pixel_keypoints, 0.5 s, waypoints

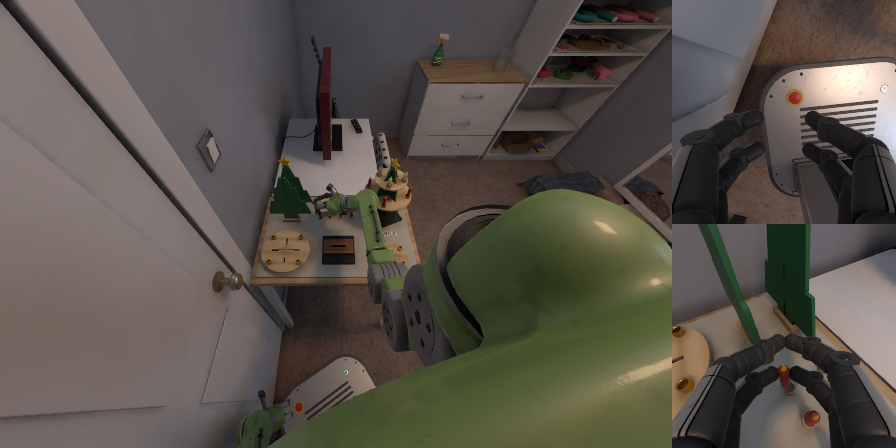R -77 -79 952, -73 -2 69, 50 -69 52, 0, tips 18 -5 147, 18 8 147, -18 12 147, -18 -13 147. L -213 705 840, 5 53 85, 91 -38 19, 39, tips 18 28 147, 18 -28 147, -18 -28 147, -18 28 147. Base. Head -31 53. Camera 1576, 0 -60 -80

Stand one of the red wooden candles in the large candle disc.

R484486441461490442466482450t500505498i500495497m500494498r500506498 L432792501450775501433790499i500500500m500500500r500500500 B500500500 E501500
